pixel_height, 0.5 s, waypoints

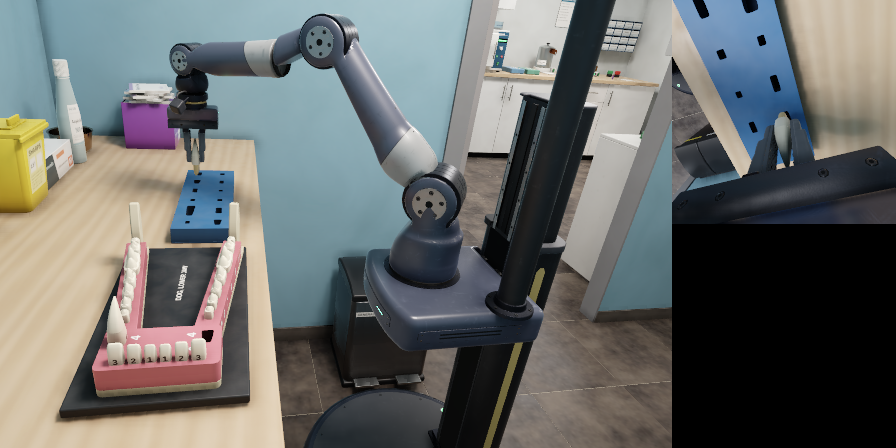R -314 349 1085, 0 100 0, -98 0 -19, 18. Base. Camera 453, 3 42 91, 100 -8 0

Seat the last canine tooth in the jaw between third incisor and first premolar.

R196162146500500500482 B500500500
